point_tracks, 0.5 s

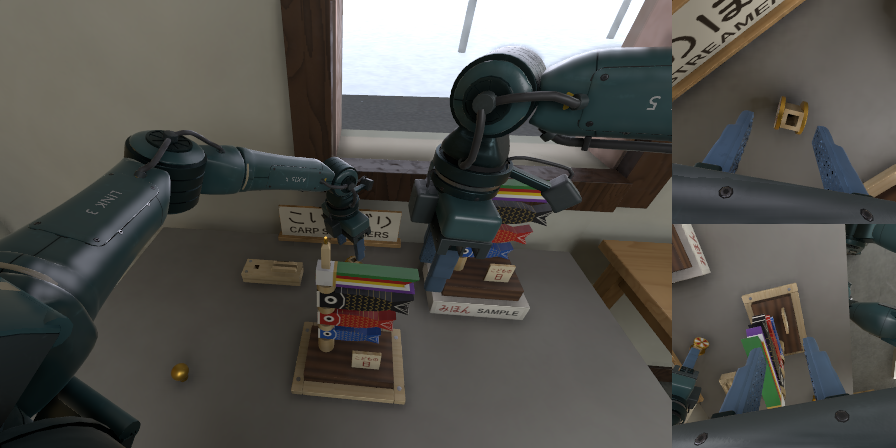R 118 54 387, -7 77 63, -9 62 -78, 37. L 35 54 744, 15 69 71, 60 50 -62, 58. Base. Camera 595, 0 -78 -63
0: (462.2, 183.5, 0.312)
1: (427.7, 250.5, 0.409)
2: (434.5, 284.4, 0.365)
10: (342.9, 209.4, 0.659)
11: (360.2, 255.3, 0.720)
12: (339.6, 237.2, 0.768)
base: (0.000, 0.000, 0.000)

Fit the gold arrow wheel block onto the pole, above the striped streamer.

0: (656.1, 223.5, 0.228)
1: (555.3, 296.4, 0.325)
2: (584.4, 347.6, 0.281)
10: (347.3, 212.8, 0.659)
11: (364.4, 258.3, 0.720)
12: (343.5, 240.1, 0.768)
